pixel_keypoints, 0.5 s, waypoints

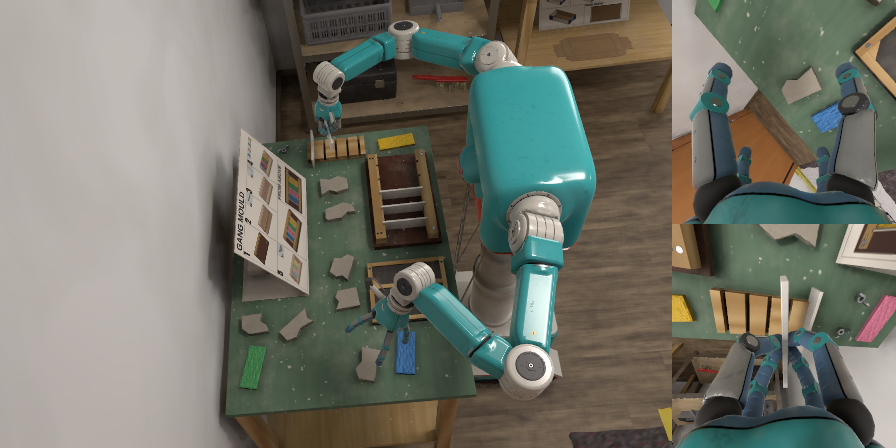R -25 -296 1909, -2 57 82, -84 -46 29, 5, tips 0 -8 122, 11 0 122, 0 11 122, -8 0 123. L 99 266 1465, -33 67 67, -1 -71 70, 126, tips 0 73 123, 73 0 123, 0 -73 123, -73 0 123. Base. Camera 1509, -11 -56 -82

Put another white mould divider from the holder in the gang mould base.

R532325473518368472514366466t500523482i467500472m500467471r534500469 L560621500 B500500500
